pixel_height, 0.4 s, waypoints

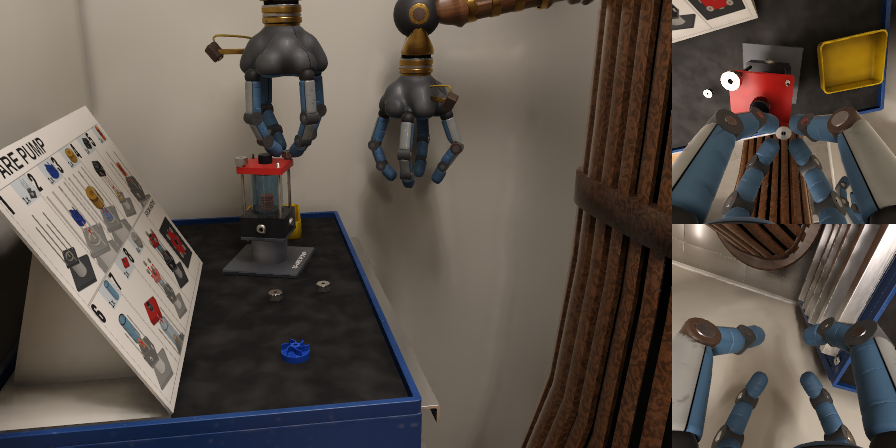R 141 279 1163, 0 100 0, -94 0 33, 66, tips 0 -43 179, 42 0 179, 0 42 179, -42 0 179. L -80 189 1001, 1 100 0, -62 0 78, 24, tips 0 22 179, 22 0 179, 0 -22 179, -22 0 179. Base. Camera 382, -1 31 95, 100 2 0

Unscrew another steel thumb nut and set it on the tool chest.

R413172104500500500501i501500501m500501501r499500501 L286146187500497500489t500494500i500500500m500507500r506500500 B500500500
